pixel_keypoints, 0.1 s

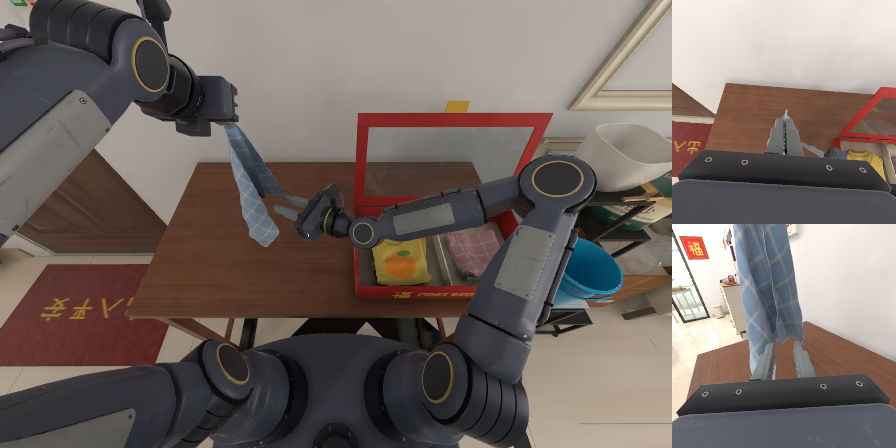R -127 -48 617, -88 -30 38, 46 -72 51, 26. L -198 -185 440, 0 -16 99, 100 1 0, 2. Base. Head 0 54. Camera 649, 0 -58 -81

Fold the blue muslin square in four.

R486493503439479502451460502 L345305500392341500382341500 B500500500 E500500
